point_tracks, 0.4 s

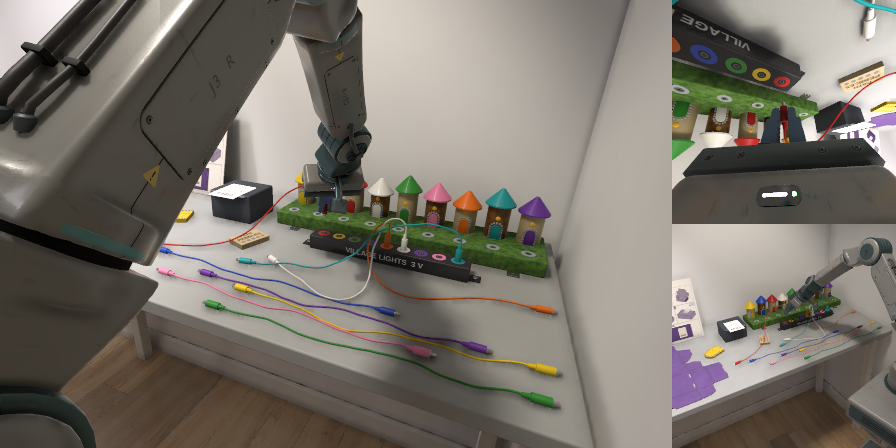R -22 -38 813, -16 47 87, -98 5 -21, 11. Base. Camera 1228, 3 -92 -38
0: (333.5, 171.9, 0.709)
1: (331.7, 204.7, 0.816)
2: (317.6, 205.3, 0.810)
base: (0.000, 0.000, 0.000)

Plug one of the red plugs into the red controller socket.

0: (332.8, 185.0, 0.718)
1: (328.9, 215.3, 0.825)
2: (319.8, 215.7, 0.821)
